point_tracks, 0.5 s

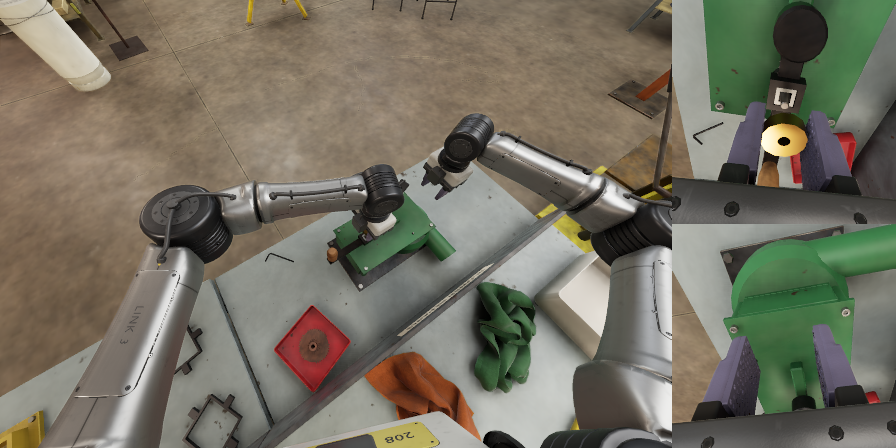R 274 -103 620, 0 43 90, 55 76 -36, 44. L 84 12 578, 0 43 90, 54 76 -36, 30. Base. Camera 754, 0 -43 -90
0: (454.9, 155.5, 0.511)
1: (426.0, 178.0, 0.631)
2: (442.2, 194.0, 0.608)
10: (375.0, 204.1, 0.470)
11: (373.3, 235.3, 0.569)
12: (361.7, 220.5, 0.587)
base: (0.000, 0.000, 0.000)

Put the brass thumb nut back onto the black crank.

0: (455.0, 155.5, 0.511)
1: (426.0, 178.0, 0.631)
2: (442.2, 194.1, 0.608)
10: (373.2, 210.6, 0.495)
11: (370.7, 237.9, 0.596)
12: (361.8, 226.5, 0.610)
